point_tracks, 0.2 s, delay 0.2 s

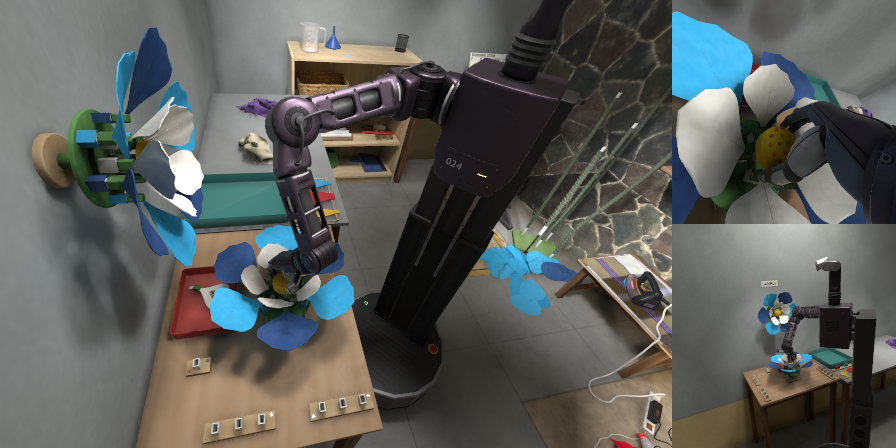R -136 148 781, -9 71 70, -79 -48 38, 60, tips 13 3 104, 20 76 105, 5 76 106, -9 34 55, -18 33 50. Base. Camera 809, 10 -71 -70
0: (281.0, 250.3, 0.697)
1: (294.0, 288.7, 0.766)
2: (271.5, 271.6, 0.796)
3: (0.013, 0.003, 0.104)
4: (0.020, 0.076, 0.105)
5: (0.005, 0.076, 0.106)
6: (-0.009, 0.034, 0.055)
7: (-0.018, 0.033, 0.050)
base: (0.000, 0.000, 0.000)

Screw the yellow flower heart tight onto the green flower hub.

0: (281.0, 249.8, 0.698)
1: (295.3, 281.6, 0.781)
2: (269.3, 278.1, 0.781)
3: (0.012, 0.008, 0.105)
4: (0.020, 0.068, 0.105)
5: (0.005, 0.068, 0.106)
6: (-0.009, 0.034, 0.056)
